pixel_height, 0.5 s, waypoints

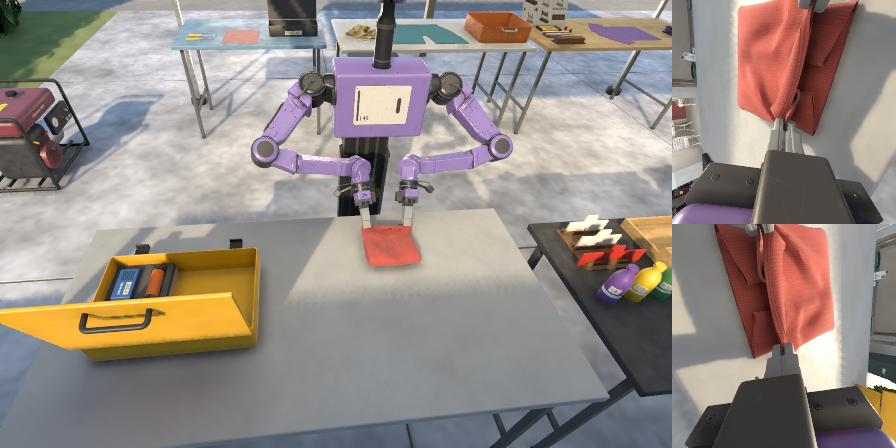R 139 948 967, 17 74 -65, 7 -67 -74, 4. L 288 947 981, -4 74 -68, -8 67 74, 4. Base. Camera 999, 2 70 71, 100 -3 0

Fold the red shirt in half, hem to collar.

R365224052500500500496 L406222052500500500496 B500500500
